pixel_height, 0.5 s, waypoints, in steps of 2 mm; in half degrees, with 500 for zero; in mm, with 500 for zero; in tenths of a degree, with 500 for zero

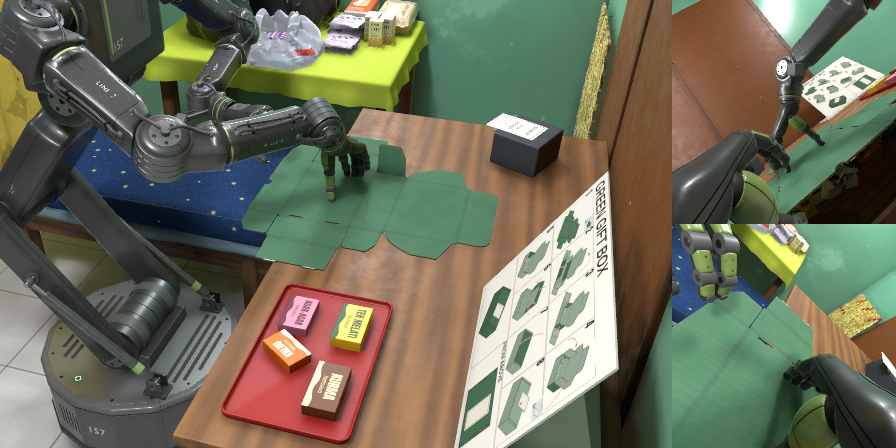R 22 800 1307, 10 99 -3, 36 -1 93, 91, tips 13 -6 124, 20 101 125, 3 101 125, -13 101 122, -28 100 105. L -127 781 1407, 60 69 -40, -58 72 38, 60, tips 15 -10 124, 23 -84 125, 6 -84 125, -10 -40 66, -22 -39 60. Base. Camera 1615, 1 57 82, 100 -2 0

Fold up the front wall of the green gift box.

R337192397499500502499t503499500i502498500m501498501r500500500l500501500 L265184377487497479501t500501500i500500500m500499500r500500500l500499500 B500500500
